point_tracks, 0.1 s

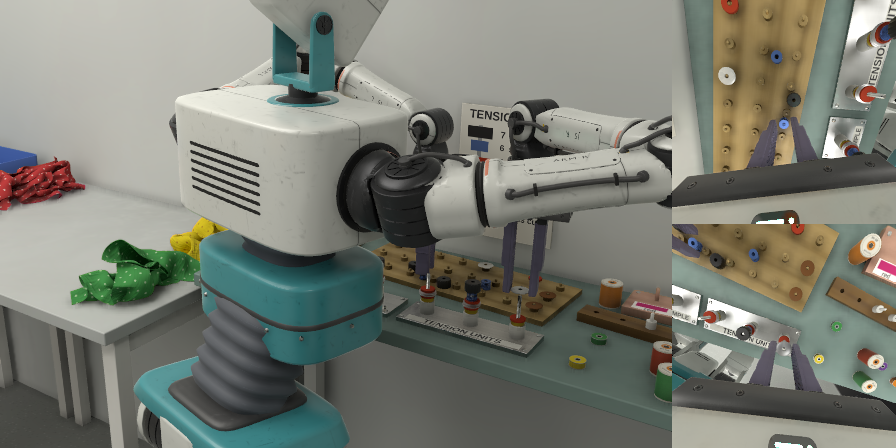R 287 95 1228, 0 94 33, 92 13 -36, 28. L 165 75 1462, -1 95 32, -35 30 -89, 26. Base. Camera 585, 0 -95 -33
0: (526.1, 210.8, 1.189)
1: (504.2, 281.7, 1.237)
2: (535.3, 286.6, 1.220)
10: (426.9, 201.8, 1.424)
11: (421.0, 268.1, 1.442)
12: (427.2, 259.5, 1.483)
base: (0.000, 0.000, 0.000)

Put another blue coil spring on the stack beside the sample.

0: (525.7, 215.3, 1.191)
1: (506.3, 286.4, 1.237)
2: (532.3, 290.5, 1.223)
10: (426.9, 204.9, 1.426)
11: (421.0, 271.1, 1.444)
12: (427.1, 262.4, 1.485)
